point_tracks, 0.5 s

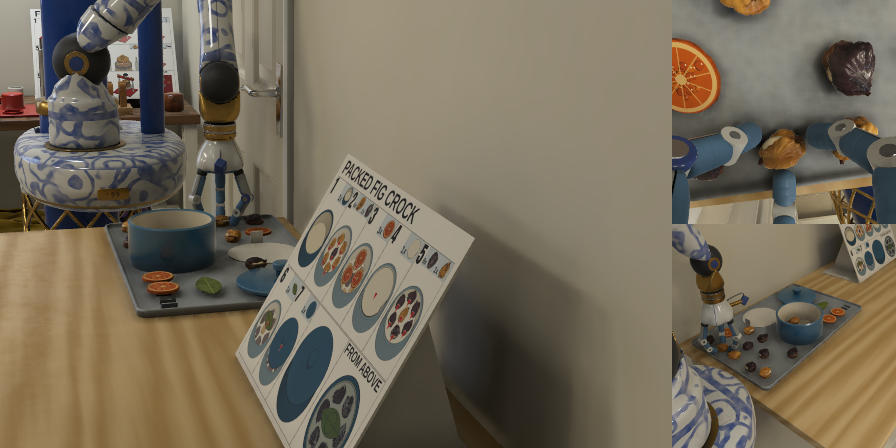R -215 -13 2087, -2 97 26, -91 -12 39, 37, tips 0 -27 146, 23 14 146, -23 14 146. Base. Camera 1341, 1 -97 -25
0: (219.2, 152.7, 2.056)
1: (233.4, 217.7, 2.076)
2: (206.5, 214.1, 2.098)
3: (0.000, -0.027, 0.146)
4: (0.023, 0.014, 0.146)
5: (-0.023, 0.014, 0.146)
base: (0.000, 0.000, 0.000)

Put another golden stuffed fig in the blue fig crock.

0: (219.2, 152.7, 2.056)
1: (229.9, 217.3, 2.079)
2: (210.1, 214.7, 2.095)
3: (0.000, -0.017, 0.146)
4: (0.017, 0.010, 0.146)
5: (-0.016, 0.009, 0.146)
